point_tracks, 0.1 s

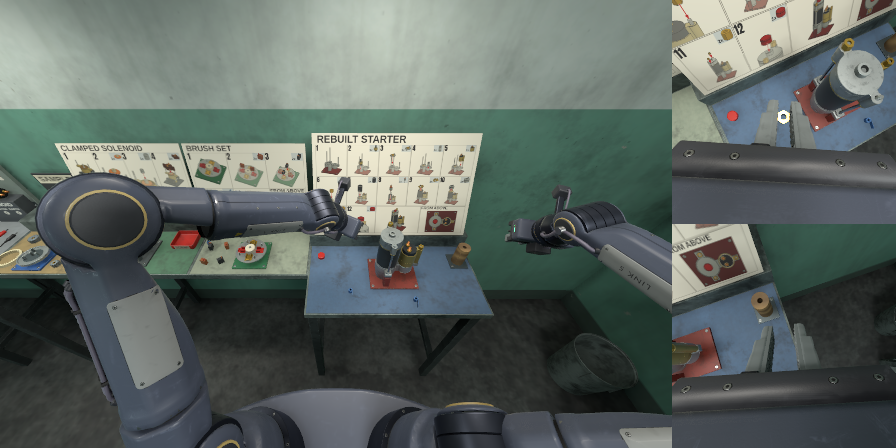R 476 40 649, 15 18 97, 97 18 -19, 21. L 38 11 700, 33 17 93, 85 38 -37, 12. Base. Head 0 45. Camera 749, 0 -71 -71
0: (545.9, 231.5, 0.532)
1: (506.4, 236.6, 0.653)
2: (523.7, 239.6, 0.645)
10: (334.6, 219.2, 0.589)
11: (353.4, 229.1, 0.694)
12: (343.6, 224.8, 0.706)
base: (0.000, 0.000, 0.000)
head: (0.002, 0.786)

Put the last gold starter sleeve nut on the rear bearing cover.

10: (356.1, 220.9, 0.569)
11: (371.6, 230.7, 0.675)
12: (365.2, 227.7, 0.683)
